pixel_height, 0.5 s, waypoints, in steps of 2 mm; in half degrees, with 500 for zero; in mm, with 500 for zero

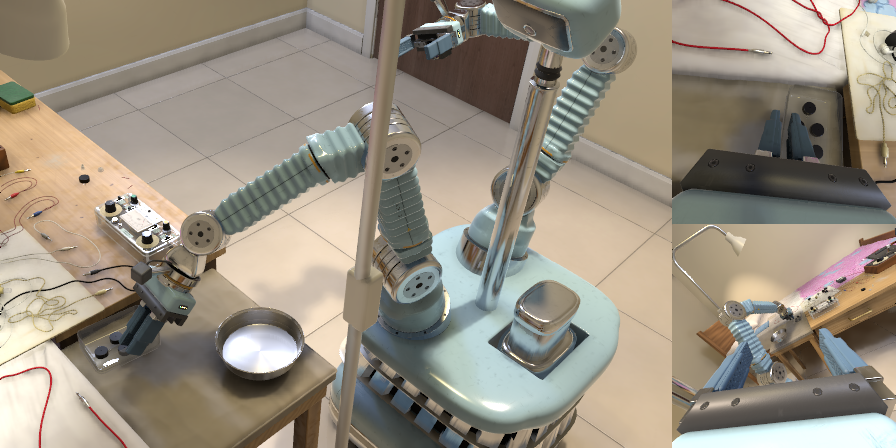R 205 679 1462, -66 7 -75, -67 39 63, 94. L -270 935 844, -51 75 -41, -63 0 78, 14. Camera 1568, 4 62 79, 100 -7 0

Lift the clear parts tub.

R410051444500500500500 L131338321500500500486
